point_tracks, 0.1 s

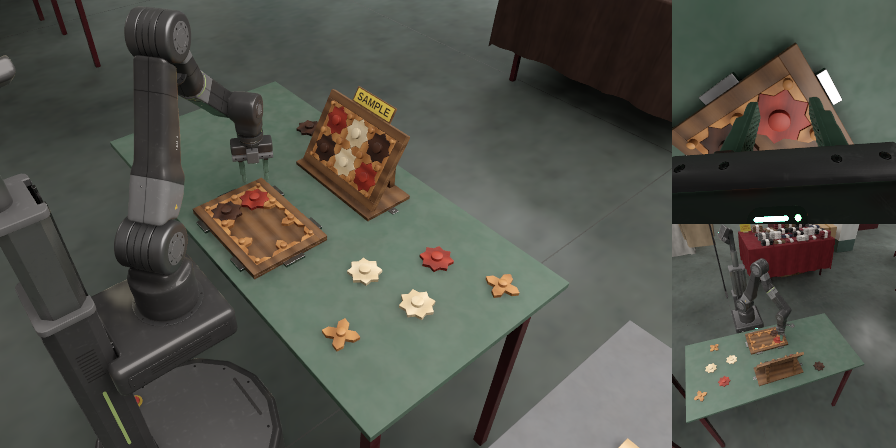R -229 -136 1623, 0 73 69, 98 -12 13, 50. Base. Camera 1061, 0 -74 -67
0: (249.9, 139.9, 1.541)
1: (241.7, 176.3, 1.619)
2: (266.6, 173.7, 1.628)
base: (0.000, 0.000, 0.000)

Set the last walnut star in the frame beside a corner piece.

0: (254.5, 128.5, 1.573)
1: (246.4, 163.9, 1.653)
2: (270.7, 161.7, 1.661)
